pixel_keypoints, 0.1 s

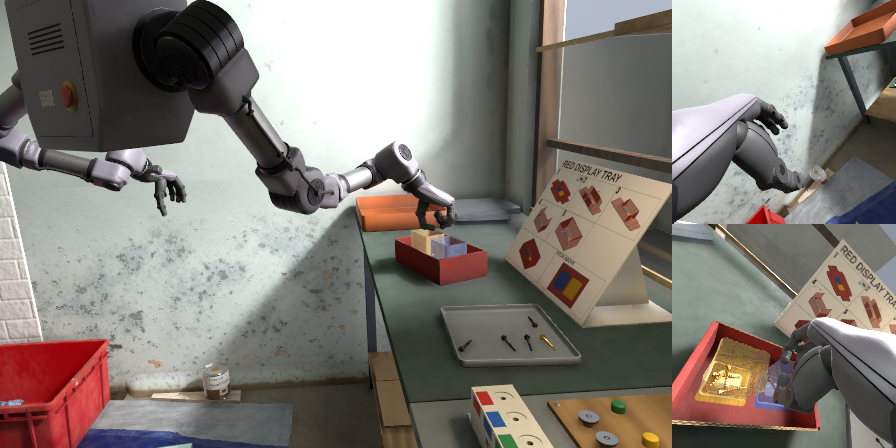R 260 18 1284, 8 97 24, 99 -10 7, 5, tips 15 32 108, 22 61 109, 5 43 74, -11 40 66, -27 38 59. L -476 -56 1466, 13 88 46, -29 47 -83, 70, tips 15 -4 124, 24 -89 125, 5 -89 125, -15 -90 122, -37 -90 109. Base. Camera 450, -5 -97 -25

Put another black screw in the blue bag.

R610444457605518458618515457t500500500i500500500m500500500r500500500l500500500 L325413500328480500345460500t500499500i500500500m500500500r500500500l500500500 B500500500
